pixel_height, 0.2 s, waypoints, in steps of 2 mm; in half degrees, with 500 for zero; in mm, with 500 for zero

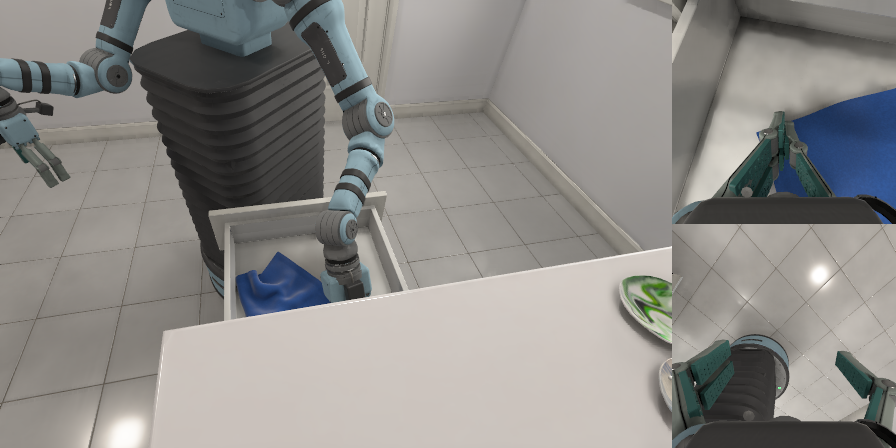R -654 534 635, 0 100 0, -84 0 55, 120. L 67 660 312, 21 86 -46, -91 0 -41, 0. Camera 1270, 3 73 68, 100 -4 0

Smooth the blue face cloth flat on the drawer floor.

R043171368 L357335304498500499501
